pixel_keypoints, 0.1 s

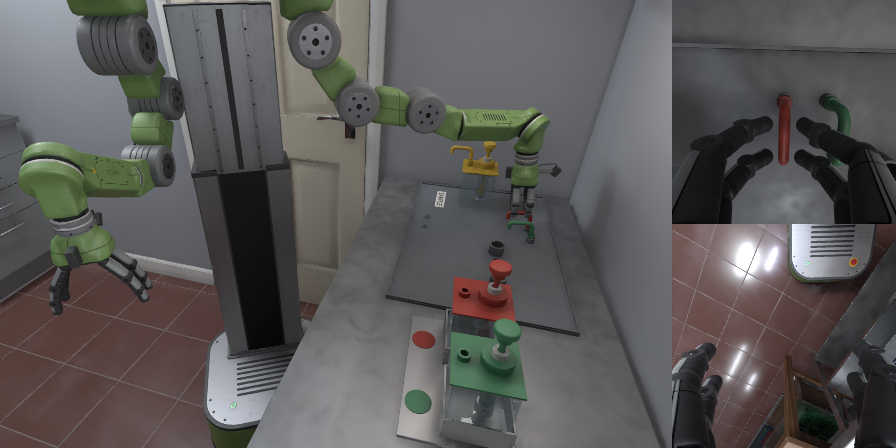R -438 135 750, 1 86 52, 98 -12 18, 126, tips 18 -74 147, 18 74 147, -18 74 147, -18 -74 147. L 543 -41 1174, 12 87 48, -30 49 -81, 22, tips 18 19 147, 18 -19 147, -18 -19 147, -18 19 147. Base. Camera 1454, -1 -86 -52

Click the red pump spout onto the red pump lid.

R247526500226614500309596500 L685423501682486498680474504t500500500i500500500m500500500r500500500 B500500500
